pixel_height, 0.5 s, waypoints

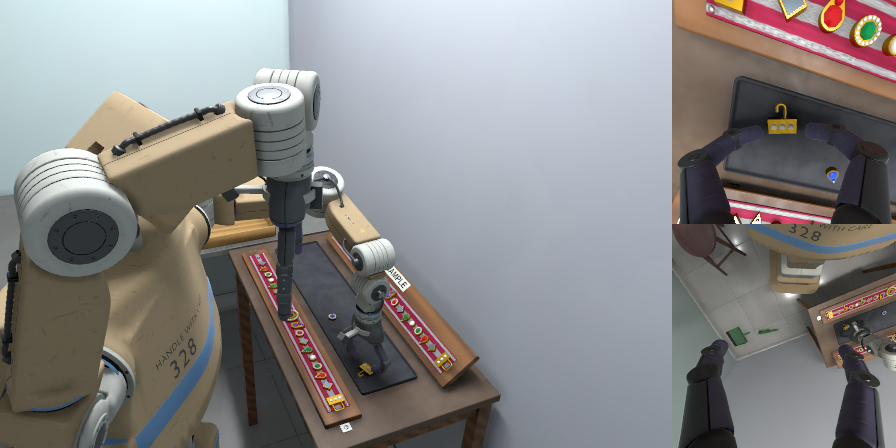R -51 407 593, 0 100 0, 4 0 100, 126, tips 0 -74 146, 0 74 147. L 88 921 962, 0 100 0, -67 0 74, 44, tips 0 31 131, 0 -30 130. Base. Camera 947, 1 49 87, 100 -2 0

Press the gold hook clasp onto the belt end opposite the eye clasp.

R290273540 L367367014500502499501t500500499i500500500
